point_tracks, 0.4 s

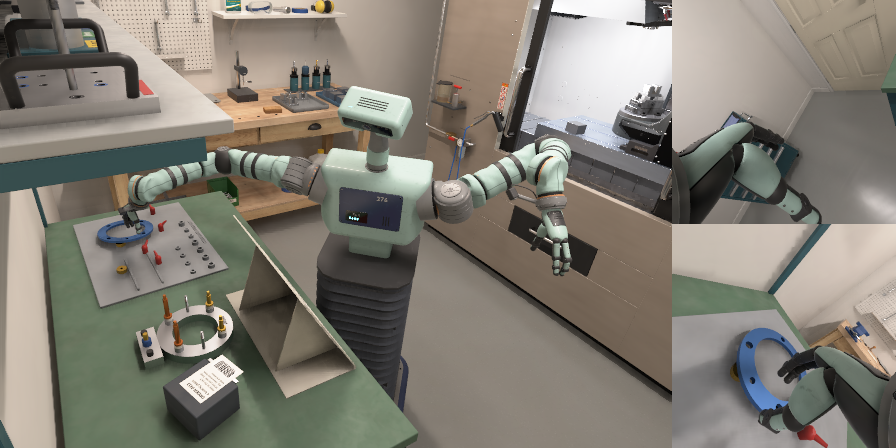R -680 13 1541, -4 87 49, -73 -37 58, 46, tips 13 10 104, 20 68 105, 6 69 105. L 486 81 1060, -4 86 50, -19 -50 85, 81, tips 13 10 103, 18 -89 104, 3 -90 105. Base. Camera 882, 5 -86 -50
0: (126.6, 194.7, 1.482)
1: (137.7, 230.4, 1.522)
2: (128.5, 223.2, 1.560)
3: (0.013, 0.010, 0.104)
4: (0.020, 0.068, 0.105)
5: (0.006, 0.069, 0.105)
10: (559.6, 212.5, 1.000)
11: (532.4, 246.2, 1.103)
12: (557.7, 270.6, 1.018)
13: (0.013, 0.010, 0.103)
14: (0.018, -0.089, 0.104)
15: (0.003, -0.090, 0.105)
base: (0.000, 0.000, 0.000)

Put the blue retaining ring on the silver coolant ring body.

0: (129.0, 200.7, 1.508)
1: (138.1, 236.1, 1.540)
2: (130.8, 231.1, 1.574)
3: (0.013, 0.016, 0.104)
4: (0.020, 0.065, 0.105)
5: (0.006, 0.065, 0.105)
10: (559.5, 212.4, 1.001)
11: (532.4, 246.0, 1.103)
12: (557.6, 270.5, 1.018)
